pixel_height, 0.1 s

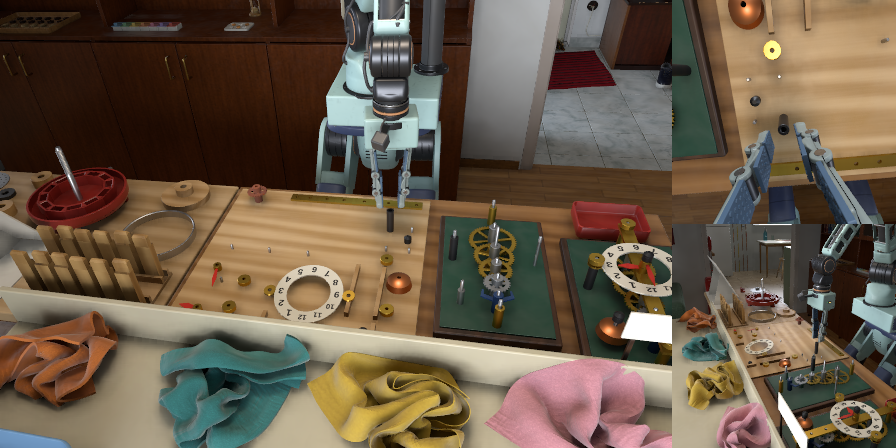R 71 588 844, 0 100 0, -100 0 3, 29. Base. Camera 681, -4 61 79, 100 6 0

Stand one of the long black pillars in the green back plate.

R389197090500500500500 B500500500
